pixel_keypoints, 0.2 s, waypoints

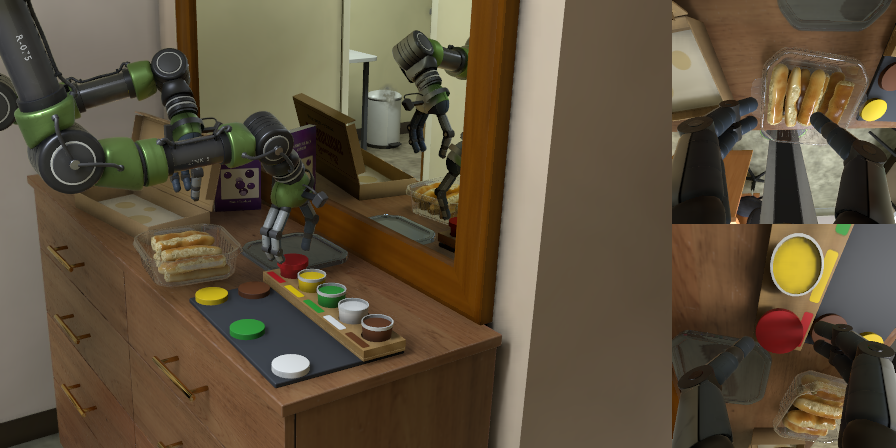R -85 46 1659, -4 95 32, -62 23 -75, 66, tips 0 -42 146, 12 41 147, -12 41 147. L -297 -72 1773, 0 95 31, 47 27 -84, 58, tips 0 38 146, 12 -37 146, -12 -37 147. Base. Camera 1588, 2 -94 -34

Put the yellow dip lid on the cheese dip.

R428442483443526485410545482t500500500i500500500m500501500 L350358500359453499345437501t500501500m500499500 B500500500
